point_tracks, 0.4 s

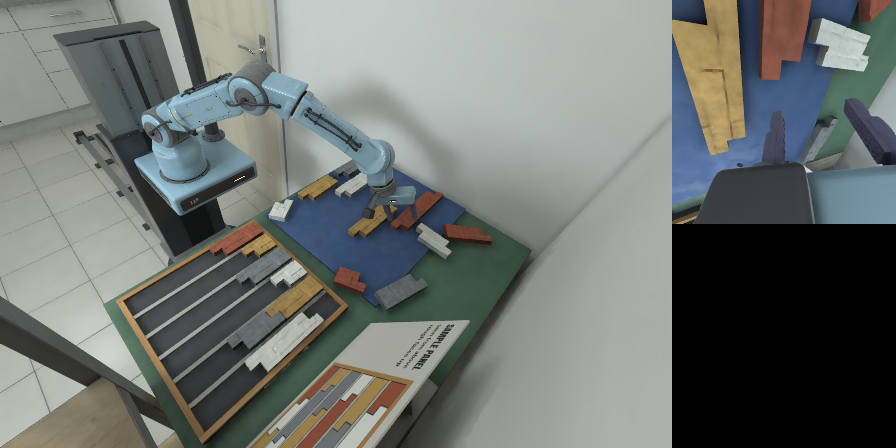R 159 -24 867, 32 74 59, 88 0 -48, 60. Camera 700, 7 -67 -74
0: (380.7, 180.1, 0.796)
1: (377.3, 214.8, 0.886)
2: (404.3, 214.5, 0.848)

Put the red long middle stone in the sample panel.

0: (401.7, 167.9, 0.849)
1: (401.6, 202.1, 0.936)
2: (427.8, 196.9, 0.897)
